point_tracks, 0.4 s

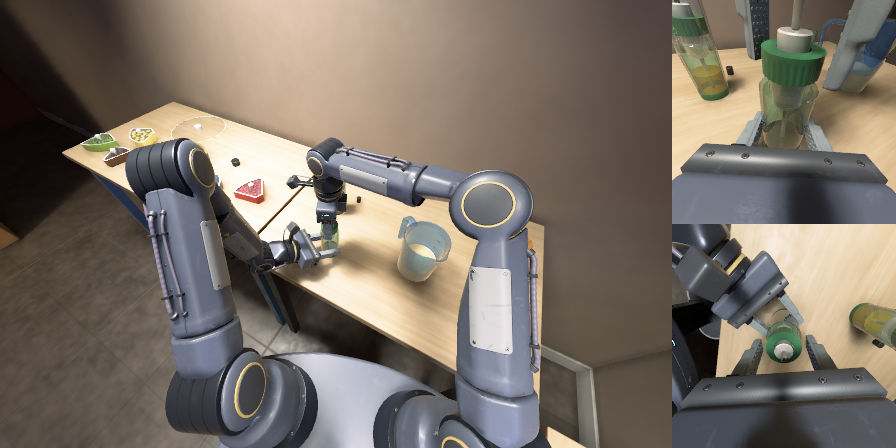R -18 5 690, 0 64 77, 11 -76 64, 62. L -13 60 760, 83 -11 55, 46 68 -56, 55. Camera 660, 0 -64 -77
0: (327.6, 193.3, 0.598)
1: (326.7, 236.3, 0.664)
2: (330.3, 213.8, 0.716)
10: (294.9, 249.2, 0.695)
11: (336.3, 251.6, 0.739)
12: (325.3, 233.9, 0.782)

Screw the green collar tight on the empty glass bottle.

0: (327.3, 193.1, 0.597)
1: (334.4, 235.2, 0.666)
2: (322.8, 214.6, 0.714)
10: (294.9, 249.3, 0.695)
11: (335.4, 250.2, 0.743)
12: (326.1, 235.4, 0.779)
